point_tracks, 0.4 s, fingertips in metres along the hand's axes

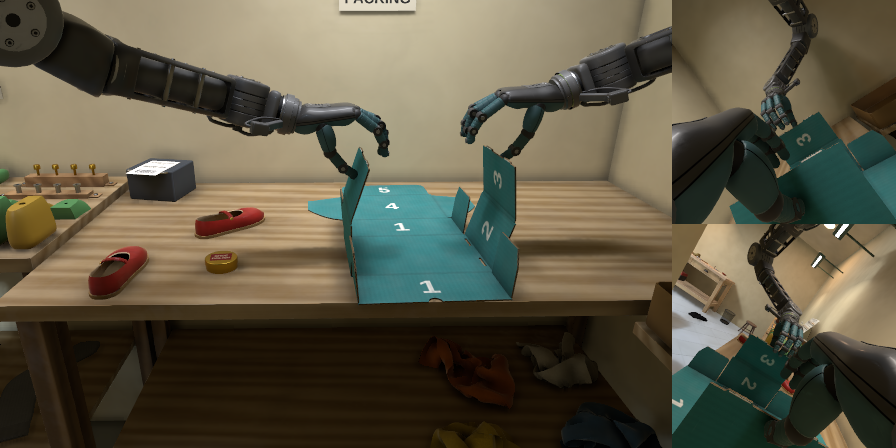R 263 -131 860, -48 82 32, -88 -44 -18, 52, tips 15 17 124, 21 87 126, 4 80 125, -12 91 122. L 52 -108 851, 58 73 37, -80 58 11, 46, tips 15 -16 124, 21 -78 126, 4 -76 125, -12 -91 122. Base. Camera 397, 0 -93 -37
0: (531.8, 81.8, 0.822)
1: (506.8, 155.7, 0.866)
2: (472.1, 136.0, 0.853)
3 thumb: (0.015, 0.017, 0.124)
4 index: (0.021, 0.087, 0.126)
5 middle: (0.004, 0.080, 0.125)
6 ring: (-0.012, 0.091, 0.122)
10: (324.0, 100.8, 0.807)
11: (349.8, 170.8, 0.854)
12: (381.7, 147.3, 0.847)
13 thumb: (0.015, -0.016, 0.124)
14 index: (0.021, -0.078, 0.126)
15 middle: (0.004, -0.076, 0.125)
16 ring: (-0.012, -0.091, 0.122)
base: (0.000, 0.000, 0.000)

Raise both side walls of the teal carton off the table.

0: (457.3, 69.7, 0.867)
1: (449.5, 141.5, 0.907)
2: (418.8, 132.9, 0.896)
3 thumb: (0.015, 0.024, 0.123)
4 index: (0.021, 0.079, 0.126)
5 middle: (0.004, 0.075, 0.125)
6 ring: (-0.012, 0.090, 0.122)
10: (335.0, 80.4, 0.772)
11: (345.3, 158.1, 0.816)
12: (374.3, 147.4, 0.814)
13 thumb: (0.016, -0.029, 0.122)
14 index: (0.021, -0.067, 0.124)
15 middle: (0.004, -0.071, 0.124)
16 ring: (-0.012, -0.089, 0.122)
